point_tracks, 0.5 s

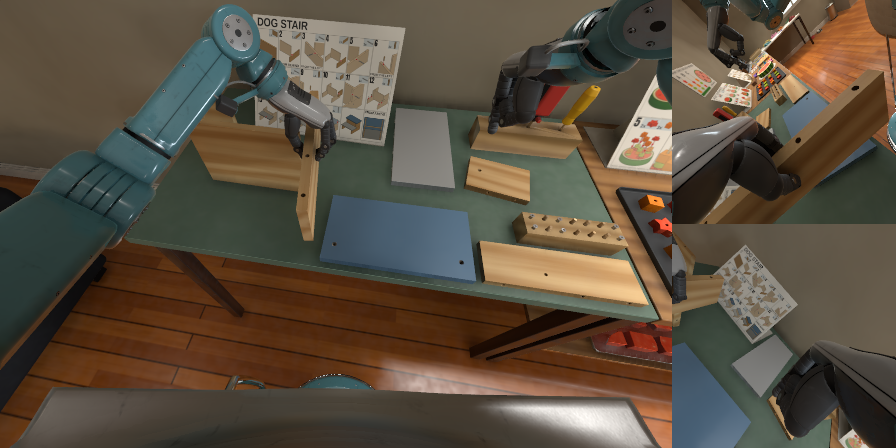R 246 -150 419, 0 56 83, 2 -83 56, 0, tips 21 44 80, 18 48 125, 6 44 75. L -47 -141 540, 0 55 83, -100 -4 3, 12, tips 15 -30 124, 21 -58 125, 5 -57 125. Base. Camera 1367, 0 -56 -83
0: (544.4, 38.3, 0.320)
1: (497.0, 129.9, 0.413)
2: (492.9, 121.8, 0.425)
3: (0.021, 0.044, 0.080)
4: (0.018, 0.048, 0.125)
5: (0.006, 0.044, 0.075)
10: (305.9, 95.1, 0.441)
11: (303.3, 151.9, 0.541)
12: (319.6, 152.4, 0.540)
13: (0.015, -0.030, 0.124)
14: (0.021, -0.058, 0.125)
15: (0.005, -0.057, 0.125)
base: (0.000, 0.000, 0.000)

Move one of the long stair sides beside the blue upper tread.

0: (544.8, 38.4, 0.320)
1: (497.2, 130.0, 0.413)
2: (493.1, 121.8, 0.425)
4: (0.017, 0.048, 0.124)
10: (310.4, 143.7, 0.523)
11: (310.4, 185.0, 0.624)
12: (318.9, 186.2, 0.622)
13: (0.016, -0.048, 0.118)
14: (0.020, -0.049, 0.122)
15: (0.005, -0.049, 0.121)
